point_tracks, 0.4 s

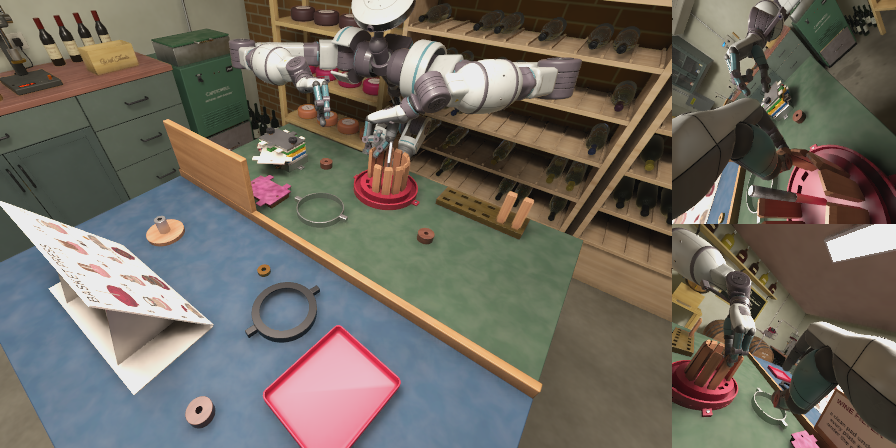R -38 -358 1082, 22 97 -2, 23 -7 -97, 24, tips 21 27 153, 22 89 154, 8 54 93. L 122 -237 1051, -24 82 51, 85 43 -29, 0, tips 21 -47 153, 24 -71 154, 9 -56 79. Base. Camera 660, 1 -74 -67
0: (315.6, 81.6, 1.085)
1: (322.3, 118.7, 1.104)
2: (324.8, 113.6, 1.061)
3: (0.021, 0.027, 0.153)
4: (0.022, 0.089, 0.154)
5: (0.008, 0.054, 0.093)
10: (384.2, 113.6, 0.989)
11: (375.2, 151.4, 1.048)
12: (369.7, 149.2, 1.054)
13: (0.021, -0.047, 0.153)
14: (0.024, -0.071, 0.154)
15: (0.009, -0.056, 0.079)
base: (0.000, 0.000, 0.000)

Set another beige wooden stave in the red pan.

0: (315.6, 81.7, 1.085)
1: (322.3, 118.8, 1.104)
2: (324.8, 113.7, 1.061)
3: (0.022, 0.027, 0.153)
4: (0.022, 0.089, 0.155)
10: (383.9, 117.0, 0.997)
11: (374.9, 154.4, 1.055)
12: (369.5, 152.1, 1.061)
13: (0.027, -0.080, 0.138)
14: (0.031, -0.038, 0.138)
